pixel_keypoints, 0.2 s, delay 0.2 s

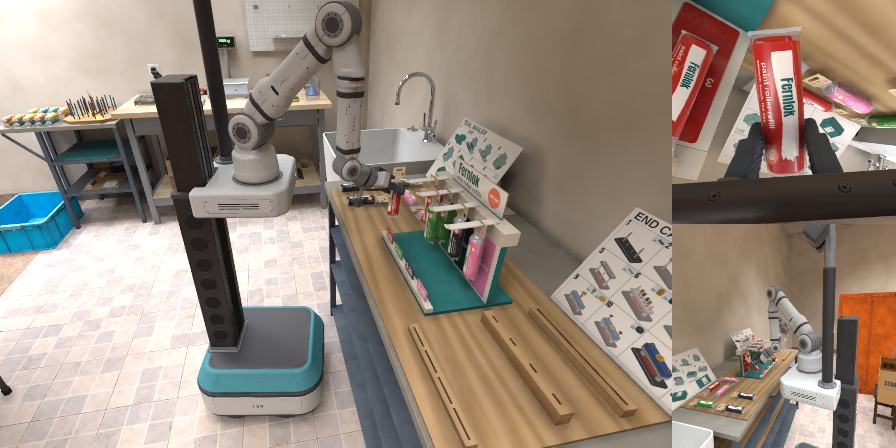R 200 -108 1217, 75 27 60, -61 -4 79, 36. Base. Camera 1491, -1 -86 -51

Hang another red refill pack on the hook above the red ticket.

R528444482563452472555449469 B500500500
